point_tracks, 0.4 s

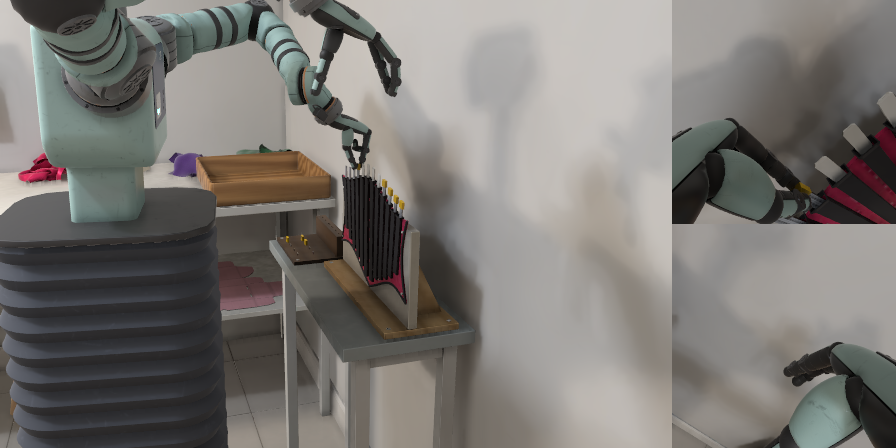R 23 -179 915, 0 96 30, 99 -4 14, 81, tips 13 -10 103, 18 89 104, 3 90 105. L 50 -131 1494, 10 95 28, -94 19 -30, 0, tips 13 -28 105, 14 -43 106, 6 -38 54. Base. Camera 581, 0 -96 -29
0: (353.3, -9.2, 0.880)
1: (314.7, 87.5, 0.908)
2: (390.0, 86.2, 0.922)
3: (0.013, -0.010, 0.103)
4: (0.018, 0.089, 0.104)
5: (0.003, 0.090, 0.105)
10: (353.2, 106.2, 1.460)
11: (354.0, 162.8, 1.491)
12: (362.7, 161.3, 1.497)
13: (0.013, -0.028, 0.105)
14: (0.014, -0.043, 0.106)
15: (0.006, -0.038, 0.054)
base: (0.000, 0.000, 0.000)

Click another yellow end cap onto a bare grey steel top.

0: (353.8, -9.0, 0.880)
1: (315.1, 87.6, 0.908)
2: (390.4, 86.4, 0.922)
10: (353.3, 106.6, 1.461)
11: (352.0, 163.6, 1.490)
12: (364.9, 161.4, 1.499)
13: (0.013, -0.021, 0.104)
14: (0.013, -0.055, 0.106)
15: (0.006, -0.037, 0.056)
